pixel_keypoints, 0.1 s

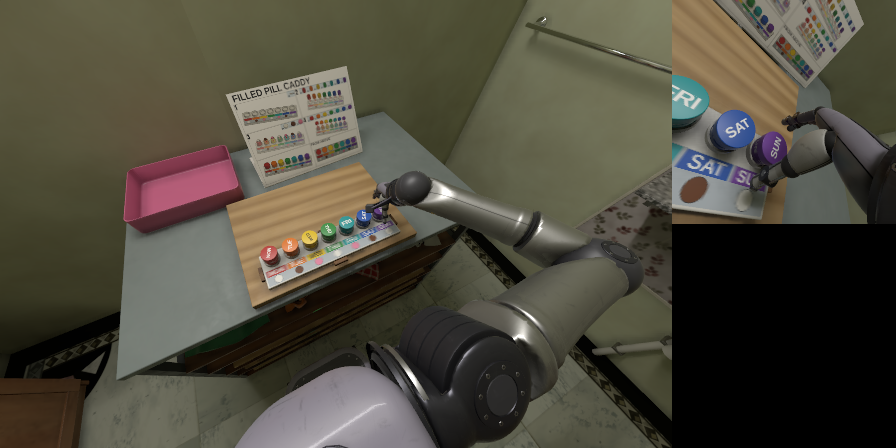R 131 -49 656, 0 57 82, -14 -81 57, 80, tips 13 -7 104, 20 86 105, 5 86 105, -8 34 55. Base. Head -26 55. Camera 592, 0 -57 -82

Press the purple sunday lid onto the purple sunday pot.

R555410446552484448541440460t499500500i500500500m500500501r500500499 B500500500
